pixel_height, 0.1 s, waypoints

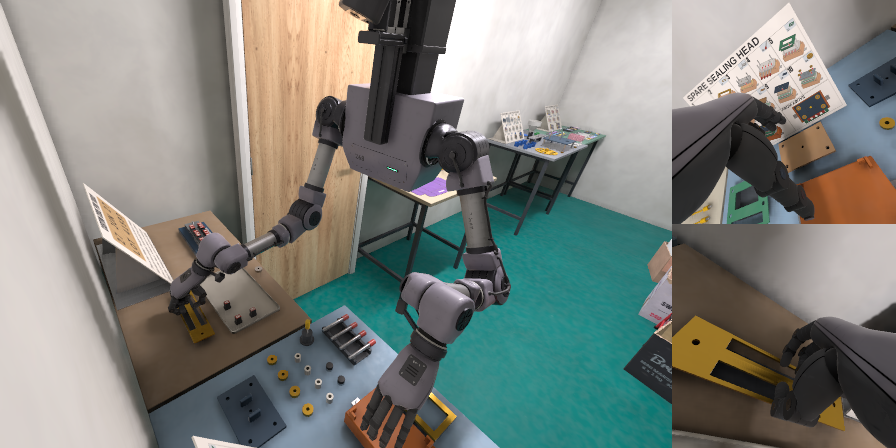R -393 767 714, 1 100 1, -87 2 -49, 10, tips 15 29 108, 22 64 110, 5 44 74, -11 40 65, -27 38 59. L 148 596 344, 0 100 0, 69 0 72, 96, tips 15 12 123, 26 -105 124, 5 -106 125, -16 -106 122, -40 -102 103. Base. Camera 795, 4 51 86, 100 -8 0

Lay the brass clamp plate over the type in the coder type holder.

R189306043499490501501t500500501i500499500m500500500r500500500l500500500 L388405198 B500500500
